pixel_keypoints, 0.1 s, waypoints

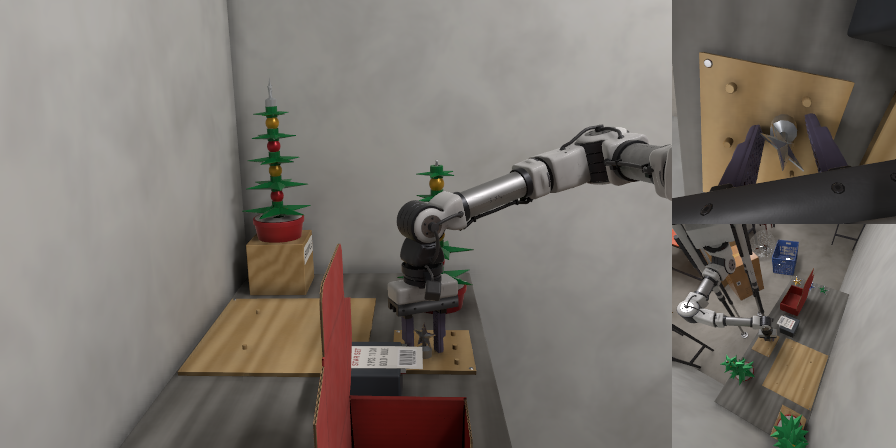R 153 214 1180, 5 97 24, -95 12 -28, 44. Base. Camera 512, -4 -97 -24

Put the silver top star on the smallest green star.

R585583500596678497577683503 B500500500
